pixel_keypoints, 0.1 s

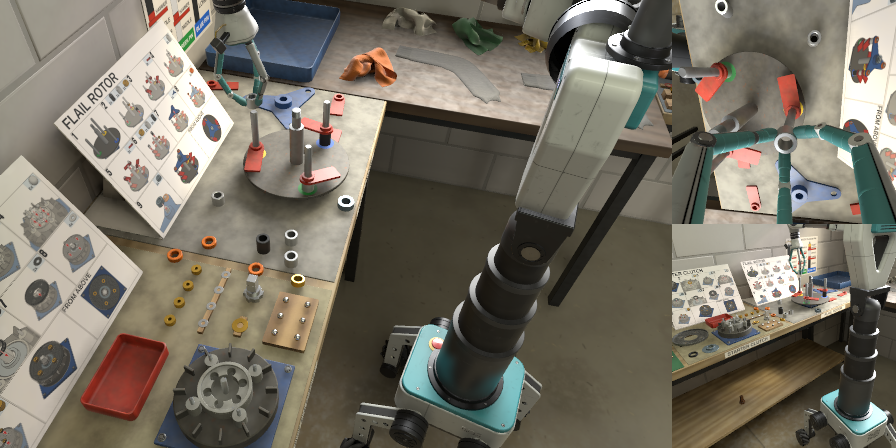R -179 -271 1107, 9 66 74, -71 -48 51, 21, tips 0 -15 198, 16 9 199, -14 9 199. Base. Camera 1624, 5 -68 -73

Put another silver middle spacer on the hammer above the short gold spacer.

R406240503421319507413312500t500513496i478488491m521491492 B500500500
